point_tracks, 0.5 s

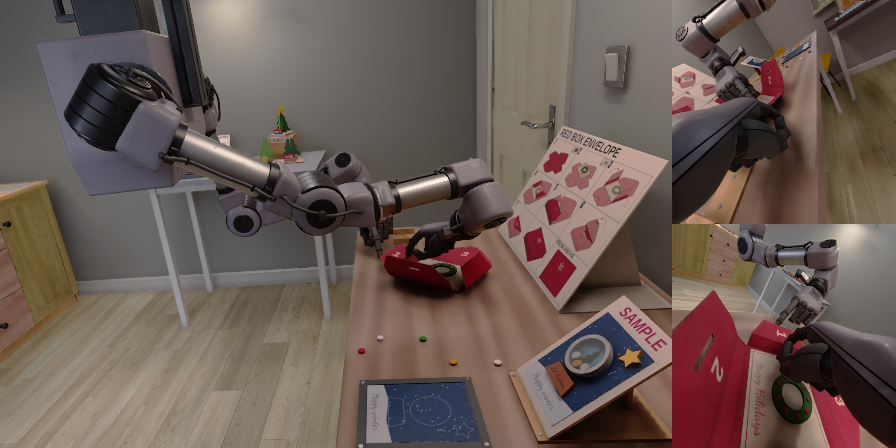R 206 95 1005, -8 88 47, -44 -45 77, 0, tips 33 78 95, 26 110 121, 5 40 64, -11 38 59, -27 36 55. L 97 69 1170, 12 99 12, -34 -7 94, 0, tips 32 -78 94, 26 -110 121, 5 -40 64, -11 -37 59, -27 -36 55. Base. Camera 456, -10 -94 -33
0: (438.0, 218.0, 0.948)
1: (430.5, 268.2, 0.997)
2: (425.0, 263.5, 1.012)
3: (0.033, 0.078, 0.095)
4: (0.026, 0.110, 0.121)
5: (0.005, 0.040, 0.064)
6: (-0.011, 0.038, 0.059)
7: (-0.027, 0.036, 0.055)
10: (367.5, 203.8, 1.156)
11: (370.8, 249.3, 1.179)
12: (374.1, 250.2, 1.160)
13: (0.032, -0.078, 0.094)
14: (0.026, -0.110, 0.121)
15: (0.005, -0.040, 0.064)
16: (-0.011, -0.037, 0.059)
17: (-0.027, -0.036, 0.055)
base: (0.000, 0.000, 0.000)

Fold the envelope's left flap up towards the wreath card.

0: (434.0, 221.0, 0.956)
1: (425.8, 270.2, 1.006)
2: (420.5, 265.3, 1.021)
4: (0.026, 0.109, 0.122)
10: (367.4, 203.9, 1.156)
11: (370.8, 249.4, 1.179)
12: (374.0, 250.4, 1.160)
14: (0.027, -0.110, 0.122)
15: (0.005, -0.041, 0.064)
17: (-0.027, -0.037, 0.055)
